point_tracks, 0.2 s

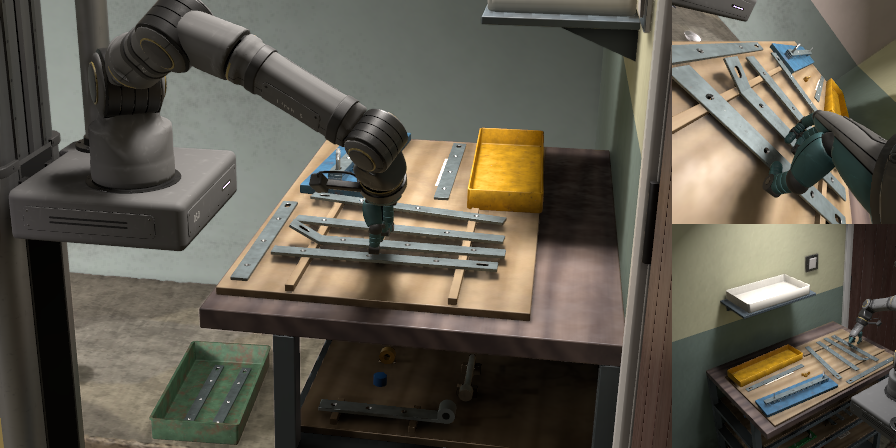R 59 34 1571, 0 94 35, 21 -35 92, 19, tips 14 17 90, 14 61 91, 5 37 62. Base. Camera 622, 0 -94 -35
0: (378.5, 165.6, 1.529)
1: (375.0, 252.3, 1.553)
2: (379.7, 242.2, 1.589)
3: (0.014, 0.017, 0.090)
4: (0.014, 0.061, 0.091)
5: (0.005, 0.037, 0.062)
base: (0.000, 0.000, 0.000)

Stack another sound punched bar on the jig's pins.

0: (379.2, 175.6, 1.535)
1: (375.6, 261.8, 1.559)
2: (380.3, 251.5, 1.595)
4: (0.014, 0.062, 0.091)
